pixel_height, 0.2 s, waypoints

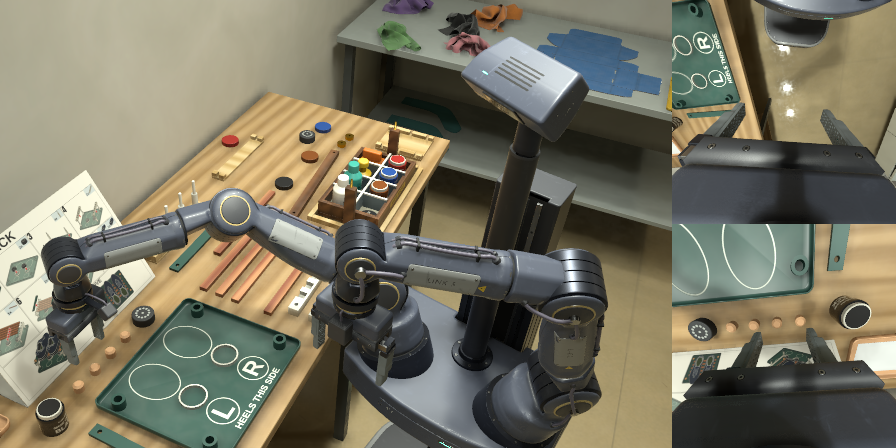R -439 1070 914, 0 100 0, -42 0 -91, 63. L 64 853 721, 0 100 0, 81 0 -59, 110. Base. Camera 1175, 3 63 78, 100 -5 0

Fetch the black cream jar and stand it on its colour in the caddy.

R085345103500500500500 L348358321 B545511501
